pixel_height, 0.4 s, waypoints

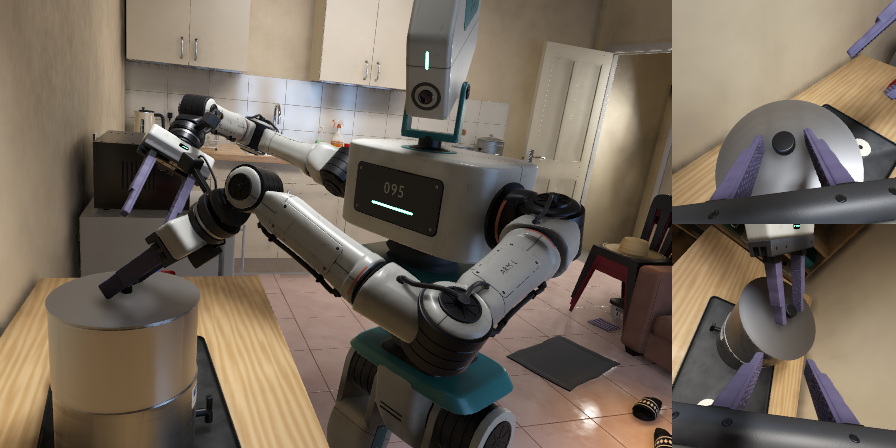R -307 243 855, -14 71 -69, -81 -49 -33, 62. L -286 301 711, -74 65 20, 26 0 97, 60. Base. Camera 585, 3 25 97, 99 -10 0

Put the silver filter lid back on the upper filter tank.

R146217342 L152260322500500500500 B500500500
